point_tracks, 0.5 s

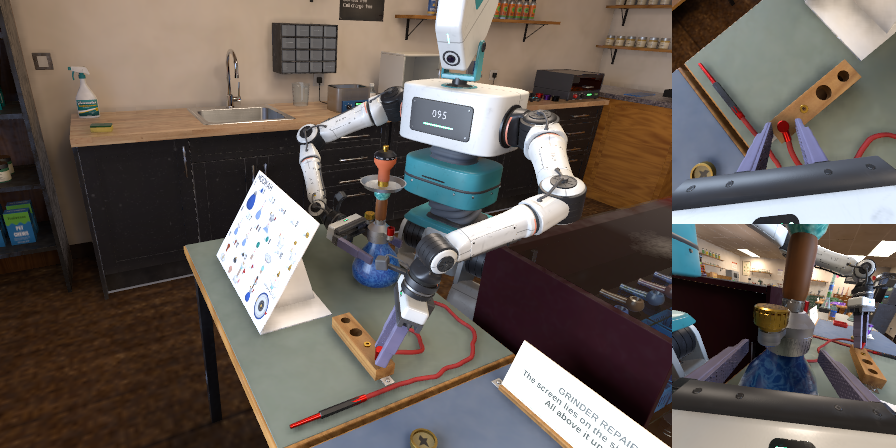R 136 76 1263, 72 44 -53, -67 29 -68, 128. L 98 272 945, -35 84 41, 7 -42 91, 42. Base. Camera 687, 3 -91 -42
0: (351.4, 230.8, 1.327)
1: (397.9, 241.3, 1.313)
2: (366.5, 258.6, 1.212)
10: (404.8, 308.3, 0.895)
11: (381.0, 341.7, 0.973)
12: (381.6, 361.4, 0.917)
base: (0.000, 0.000, 0.000)

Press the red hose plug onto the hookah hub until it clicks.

0: (351.5, 230.7, 1.326)
1: (394.1, 243.5, 1.299)
2: (371.2, 256.1, 1.226)
10: (404.6, 307.8, 0.896)
11: (381.0, 347.6, 0.955)
12: (381.3, 354.5, 0.935)
